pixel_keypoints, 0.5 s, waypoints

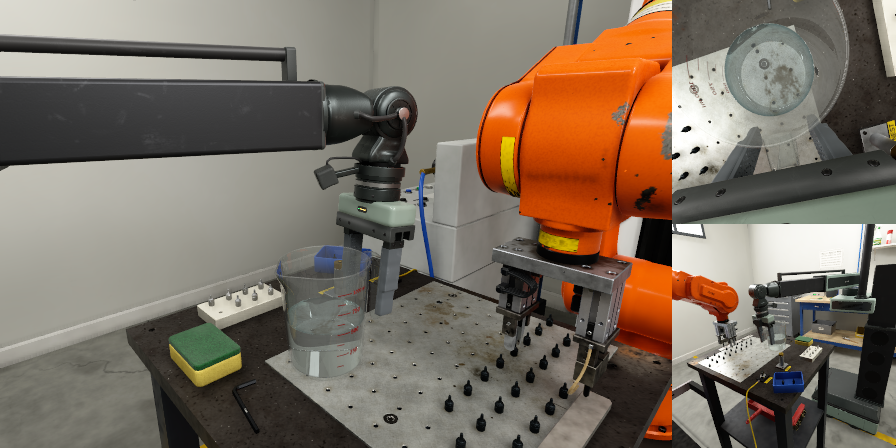R 44 105 600, -8 97 21, -61 -21 76, 62. Camera 339, -1 -96 -28

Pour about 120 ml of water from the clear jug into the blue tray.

R533488490533615525518604459
